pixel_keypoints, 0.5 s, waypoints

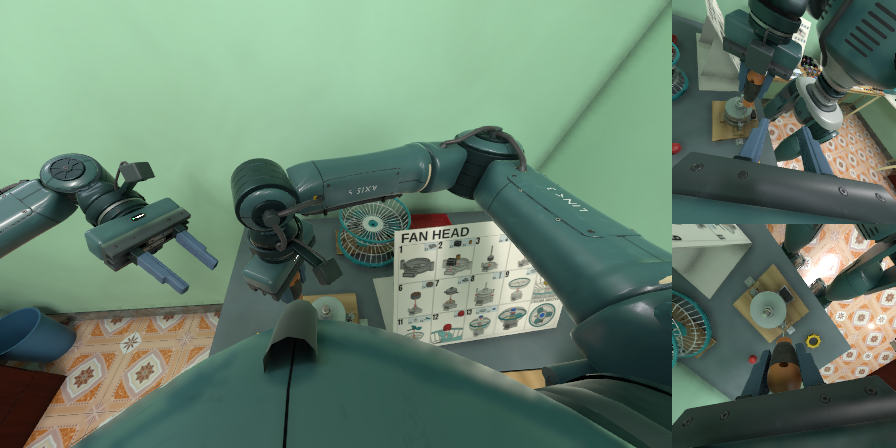R -75 111 394, 1 68 73, -40 67 -62, 33. L -212 73 338, 76 65 5, -38 50 -78, 42. Base. Head -8 48. Camera 1372, 0 -67 -74

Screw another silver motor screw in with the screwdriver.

R442533495453586474460597532 L296493500 B500500500
